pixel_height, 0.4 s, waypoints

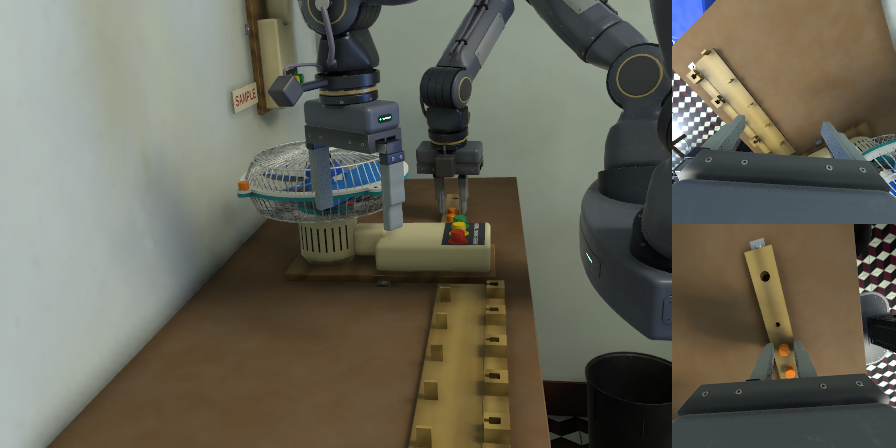R 187 378 1198, 5 99 14, 93 0 -36, 28. L 6 226 736, 0 100 0, -62 0 78, 110. Base. Camera 407, -2 31 95, 100 8 0

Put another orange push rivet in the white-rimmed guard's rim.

R451205030500500500482 L356207181 B500500500
